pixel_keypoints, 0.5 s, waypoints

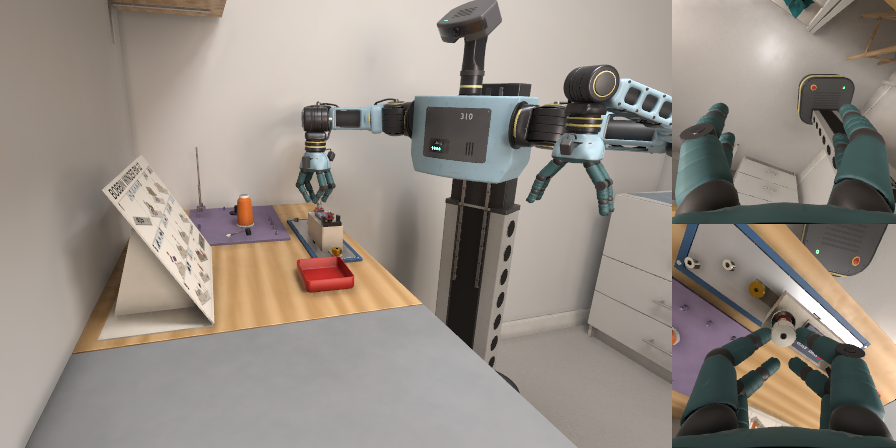R -60 -76 1203, -2 96 28, 84 17 -52, 22, tips 19 -19 131, 19 18 131, -19 13 129, -19 -12 129. L 465 -46 827, -2 96 29, -71 -22 67, 112, tips 19 66 131, 19 -66 131, -19 -66 131, -19 66 131. Base. Camera 406, 2 -96 -29

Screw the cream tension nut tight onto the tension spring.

R487398502480462479492458525t500497500i500504500m500508501r500491501 L741373500696456500768474500 B500500500
